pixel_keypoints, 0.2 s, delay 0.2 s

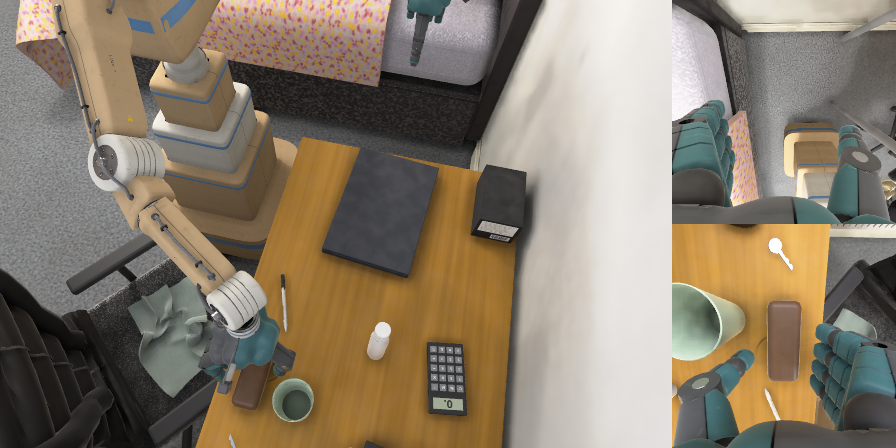R -172 283 963, -5 60 80, -97 -21 10, 87, tips 0 -58 181, 43 54 184, 14 54 184, -14 54 184, -43 54 184. L 248 -558 1370, 0 46 89, -24 86 -44, 156, tips 0 97 180, 43 -93 183, 14 -93 183, -14 -93 183, -43 -93 183. Camera 1055, 0 -46 -89

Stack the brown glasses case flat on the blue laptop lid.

R412671529439713527397698525t500505500i500493500m500493500r500493500l500493500 L590163500578248500587187500
